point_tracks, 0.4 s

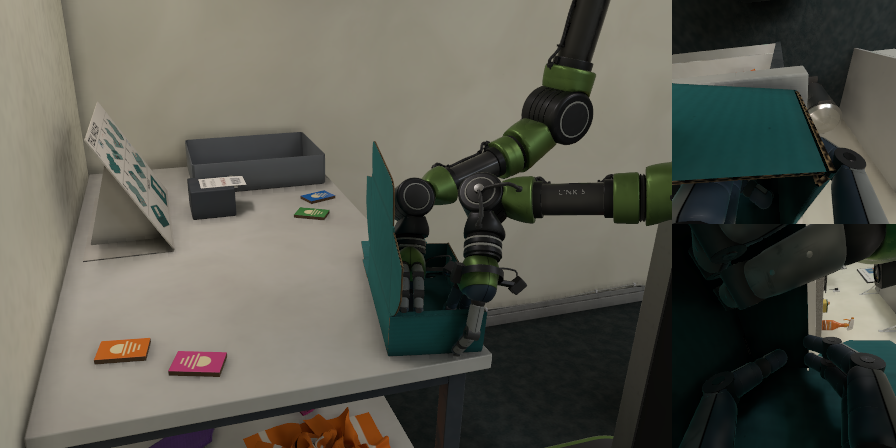R 120 152 1003, -8 62 -78, -2 -78 -62, 18, tips 0 -6 139, 12 29 146, -12 29 148. L 196 192 1011, -25 93 28, 11 32 -94, 2, tips 0 15 146, 12 -4 141, -12 -4 143. Base. Camera 1375, 0 -93 -38
0: (407.9, 266.7, 1.096)
1: (408.2, 324.8, 1.014)
2: (409.5, 308.7, 0.991)
3: (0.000, -0.006, 0.139)
4: (0.012, 0.029, 0.146)
5: (-0.012, 0.029, 0.148)
10: (477.6, 273.9, 0.977)
11: (456.8, 343.7, 1.000)
12: (452.8, 336.9, 1.021)
13: (0.000, 0.015, 0.146)
14: (0.012, -0.004, 0.141)
15: (-0.012, -0.004, 0.143)
base: (0.000, 0.000, 0.000)

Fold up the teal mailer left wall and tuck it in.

0: (407.9, 264.4, 1.096)
1: (408.1, 324.8, 1.019)
2: (409.3, 306.0, 0.990)
3: (0.000, -0.026, 0.145)
4: (0.012, 0.017, 0.146)
5: (-0.012, 0.017, 0.145)
10: (477.4, 281.6, 0.981)
11: (457.1, 350.4, 1.008)
12: (453.6, 344.1, 1.026)
13: (0.000, -0.012, 0.133)
14: (0.012, 0.007, 0.141)
15: (-0.012, 0.006, 0.138)
